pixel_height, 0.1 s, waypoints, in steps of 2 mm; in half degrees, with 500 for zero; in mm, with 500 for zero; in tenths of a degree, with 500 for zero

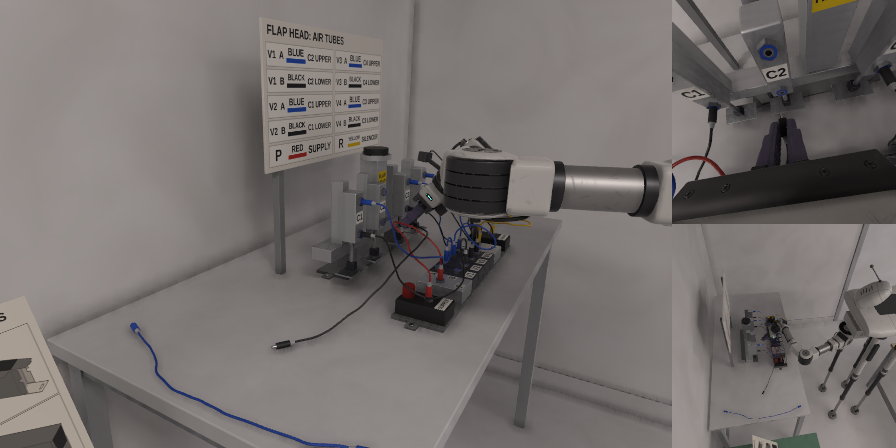R 170 307 1061, -57 75 35, 52 0 85, 10. Base. Camera 1300, 0 28 96, 100 -1 0

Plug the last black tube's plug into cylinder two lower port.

R402220496500500500490 B499500500
